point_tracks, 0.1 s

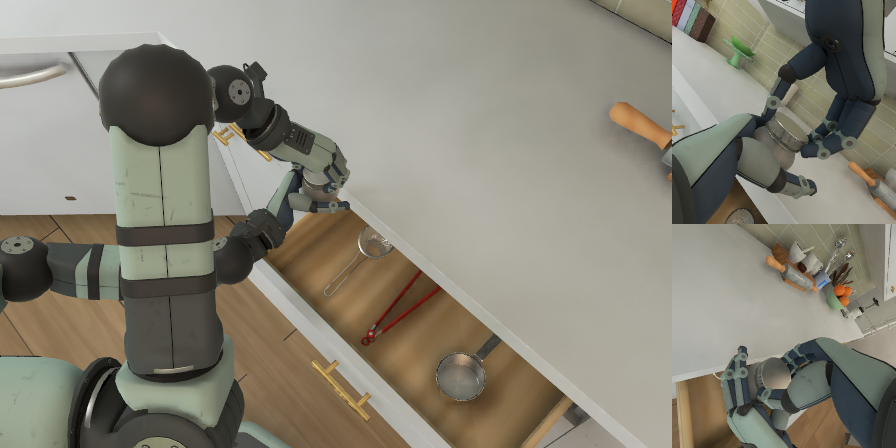R -26 -75 876, 8 45 89, 97 18 -17, 40, tips 18 13 105, 16 67 105, 3 65 105, -10 57 102. L 3 -62 905, 99 -15 5, 15 85 -50, 73, tips 13 2 105, 17 -88 104, 3 -79 105, -10 -81 103. Camera 1758, -8 -49 -87
0: (307.9, 124.0, 0.769)
1: (297.9, 169.3, 0.881)
2: (337.0, 175.9, 0.871)
3: (0.018, 0.013, 0.105)
4: (0.016, 0.067, 0.105)
5: (0.003, 0.065, 0.105)
6: (-0.010, 0.057, 0.102)
10: (259.3, 193.8, 0.899)
11: (342.0, 207.8, 0.881)
12: (332.6, 158.2, 0.928)
13: (0.013, 0.002, 0.105)
14: (0.017, -0.088, 0.104)
15: (0.003, -0.079, 0.105)
16: (-0.010, -0.081, 0.103)

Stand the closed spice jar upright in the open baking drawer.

0: (307.8, 124.0, 0.769)
1: (302.5, 170.0, 0.879)
2: (332.1, 175.1, 0.871)
3: (0.016, 0.044, 0.096)
4: (0.016, 0.047, 0.101)
5: (0.004, 0.056, 0.103)
6: (-0.010, 0.059, 0.102)
10: (259.4, 193.9, 0.899)
11: (342.1, 208.2, 0.881)
12: (332.5, 157.6, 0.928)
13: (0.013, 0.003, 0.104)
14: (0.017, -0.086, 0.104)
15: (0.003, -0.082, 0.105)
16: (-0.010, -0.082, 0.103)
